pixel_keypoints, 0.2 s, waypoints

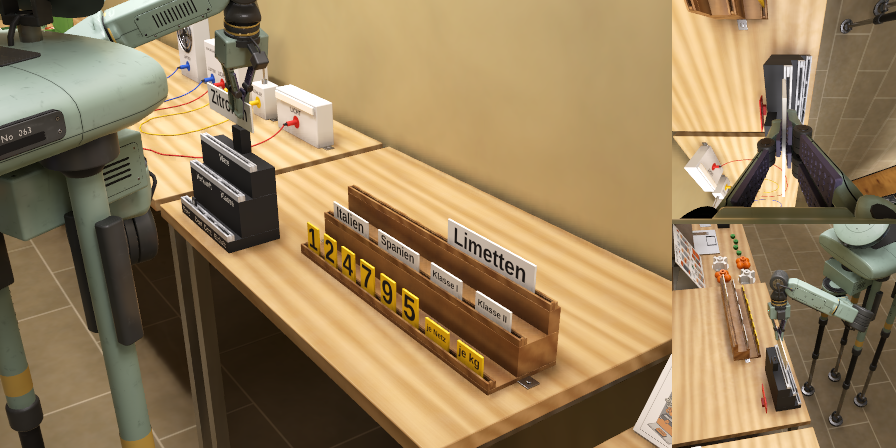R -180 -224 1549, -9 79 61, -85 26 -45, 3. Base. Camera 1523, -4 -90 -43

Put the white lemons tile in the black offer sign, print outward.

R400262517402345516394347518 B499500500
